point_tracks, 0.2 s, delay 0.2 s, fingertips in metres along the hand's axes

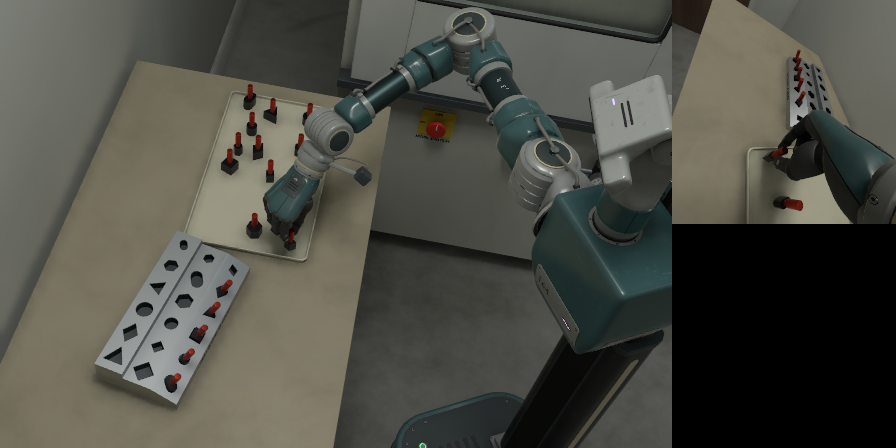R -88 18 1689, -10 61 79, -64 57 -52, 1, tips 15 35 124, 16 58 125, 6 44 70, -10 40 62, -21 39 56. Base. Camera 2213, 10 -61 -79
0: (293.3, 192.7, 1.594)
1: (292.7, 229.2, 1.694)
2: (285.6, 235.3, 1.684)
3 thumb: (0.015, 0.035, 0.124)
4 index: (0.016, 0.058, 0.125)
5 middle: (0.006, 0.044, 0.070)
6 ring: (-0.010, 0.040, 0.062)
7 little: (-0.021, 0.039, 0.056)
base: (0.000, 0.000, 0.000)

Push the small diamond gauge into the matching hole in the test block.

0: (288.1, 188.6, 1.568)
1: (285.7, 228.3, 1.664)
2: (277.3, 232.7, 1.655)
3 thumb: (0.015, 0.041, 0.123)
4 index: (0.017, 0.052, 0.124)
5 middle: (0.006, 0.044, 0.067)
6 ring: (-0.010, 0.041, 0.060)
7 little: (-0.021, 0.040, 0.054)
